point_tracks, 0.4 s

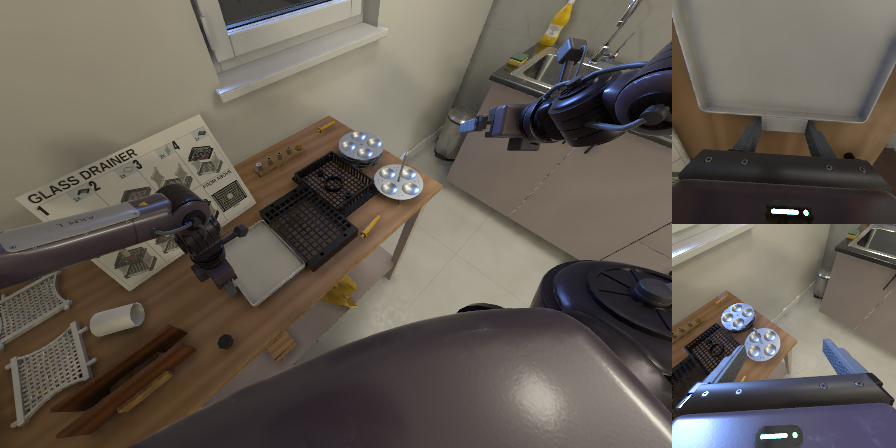R 321 -192 506, 4 -27 96, 100 3 -4, 110. L -293 154 666, -7 63 77, 69 59 -42, 59. Base. Head -23 55. Camera 661, 0 -57 -82
0: (538.2, 119.6, 0.391)
1: (461.5, 126.9, 0.509)
2: (527.4, 128.0, 0.504)
10: (210.3, 257.2, 0.573)
11: (232.1, 291.7, 0.649)
12: (217.2, 271.1, 0.683)
base: (0.000, 0.000, 0.000)
head: (-0.396, 0.956)

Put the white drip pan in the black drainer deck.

0: (538.2, 119.8, 0.391)
1: (461.6, 126.9, 0.509)
2: (527.5, 128.0, 0.505)
10: (222.0, 250.1, 0.585)
11: (241.0, 283.6, 0.663)
12: (227.9, 266.0, 0.692)
